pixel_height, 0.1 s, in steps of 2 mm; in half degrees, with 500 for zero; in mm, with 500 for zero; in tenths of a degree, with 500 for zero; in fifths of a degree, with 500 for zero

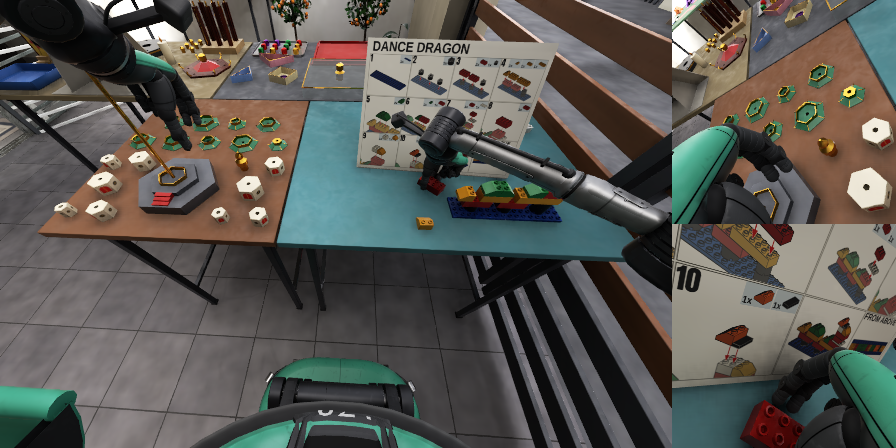R 249 427 442, 0 100 0, 73 0 69, 41, tips 16 18 124, 24 74 126, 6 75 125, -10 40 66, -21 39 59. L -264 226 365, -1 100 0, 23 0 -97, 60, tips 15 -9 125, 23 -84 126, 6 -84 125, -10 -41 66, -22 -39 60. Base. Head 3 44. Camera 1226, -1 82 57, 100 1 0

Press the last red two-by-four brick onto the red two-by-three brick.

R429180398500500500492t500504500i500494500m500496500r500500500l500500500 L187128500500500500501t500499500i500500500m500500500r500500499l500500500 B500500500
